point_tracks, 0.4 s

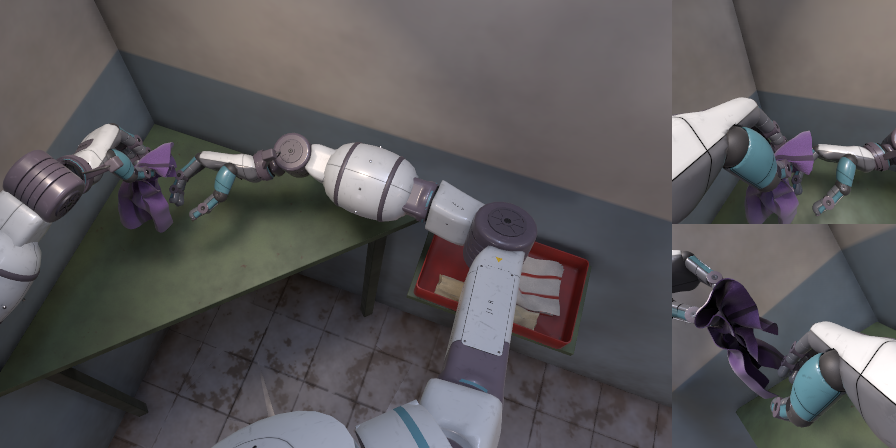R -313 -42 1212, -62 78 -2, -75 -59 29, 33, tips 21 31 153, 30 85 154, 6 85 154. L -357 -104 1085, 40 27 87, 31 86 -41, 1, tips 23 -52 150, 30 -73 154, 6 -73 153. Base. Camera 1286, 0 -43 -90
0: (222.2, 158.6, 1.215)
1: (195.1, 210.5, 1.205)
2: (177.9, 195.7, 1.220)
3: (0.021, 0.031, 0.153)
4: (0.030, 0.085, 0.154)
5: (0.006, 0.085, 0.154)
10: (96.5, 142.8, 0.980)
11: (146.2, 172.4, 1.081)
12: (144.3, 163.4, 1.089)
13: (0.023, -0.052, 0.150)
14: (0.030, -0.073, 0.154)
15: (0.006, -0.073, 0.153)
base: (0.000, 0.000, 0.000)

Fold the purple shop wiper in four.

0: (222.2, 158.6, 1.215)
1: (195.0, 210.4, 1.205)
2: (177.9, 195.6, 1.220)
3: (0.021, 0.032, 0.153)
10: (96.3, 142.8, 0.980)
11: (146.0, 172.3, 1.081)
12: (144.2, 163.6, 1.089)
13: (0.025, -0.069, 0.143)
14: (0.029, -0.058, 0.148)
15: (0.007, -0.067, 0.150)
